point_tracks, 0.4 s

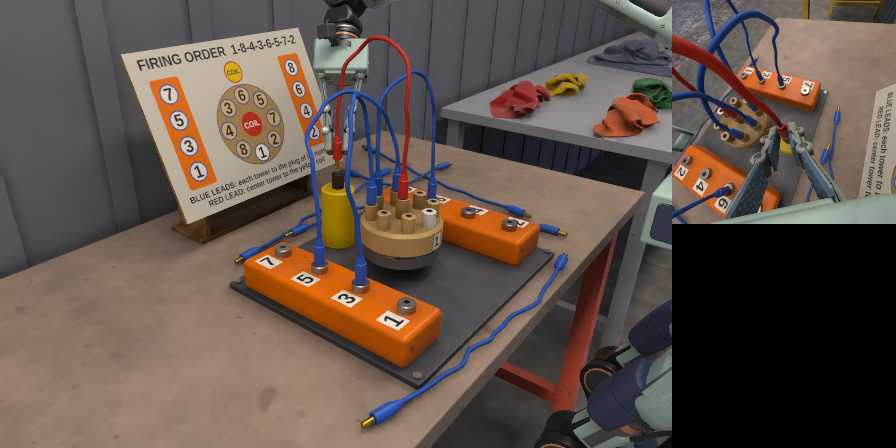R 3 -143 974, -5 98 -21, -100 -3 8, 16. Base. Camera 1311, 0 -89 -45
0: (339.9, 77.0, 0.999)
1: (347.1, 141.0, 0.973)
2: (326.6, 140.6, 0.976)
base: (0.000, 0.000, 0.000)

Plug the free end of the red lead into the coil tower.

0: (341.1, 81.8, 1.001)
1: (343.4, 145.9, 0.976)
2: (332.0, 145.6, 0.978)
